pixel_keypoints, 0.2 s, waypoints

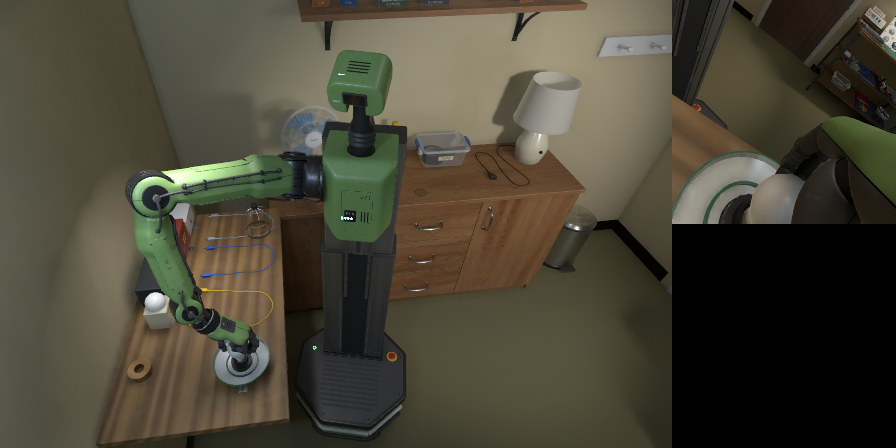R -271 341 1099, -8 77 64, 99 2 10, 51, tips 15 12 124, 24 78 126, 6 78 126, -10 41 66. Base. Camera 1120, 0 -73 -68

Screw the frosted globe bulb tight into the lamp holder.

R397641505391685499411680502t501510500i500497500m500497499r500500499
